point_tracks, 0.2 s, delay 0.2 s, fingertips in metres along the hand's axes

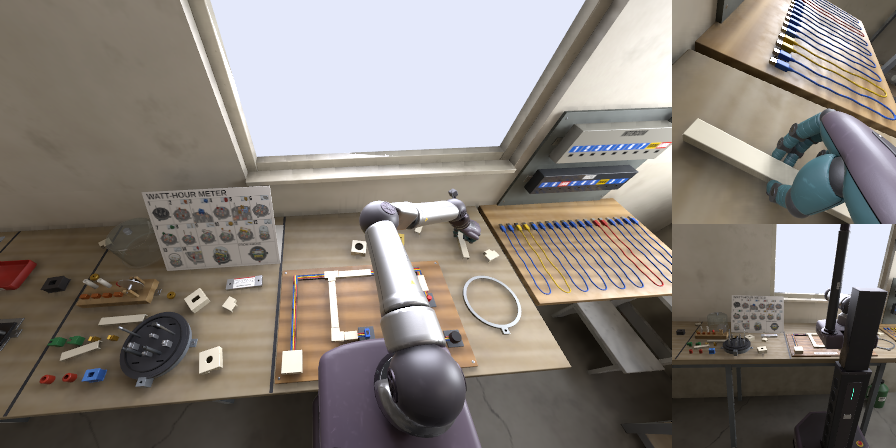R 514 46 1003, 2 47 88, 100 7 -6, 20, tips 15 30 124, 24 65 126, 6 65 125, -10 40 66, -22 39 59. Base. Head -4 51. Camera 1674, 0 -63 -77
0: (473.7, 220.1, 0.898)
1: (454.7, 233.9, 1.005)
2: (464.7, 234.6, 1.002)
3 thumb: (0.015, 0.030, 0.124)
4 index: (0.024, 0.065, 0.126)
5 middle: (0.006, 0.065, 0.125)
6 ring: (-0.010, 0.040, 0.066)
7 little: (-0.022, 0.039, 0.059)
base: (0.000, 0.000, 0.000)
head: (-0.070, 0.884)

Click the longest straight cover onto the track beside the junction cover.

0: (478.0, 211.2, 0.842)
1: (458.6, 227.3, 0.947)
2: (464.3, 226.6, 0.949)
3 thumb: (0.017, 0.052, 0.117)
4 index: (0.022, 0.055, 0.123)
5 middle: (0.006, 0.054, 0.121)
6 ring: (-0.010, 0.040, 0.060)
7 little: (-0.020, 0.040, 0.055)
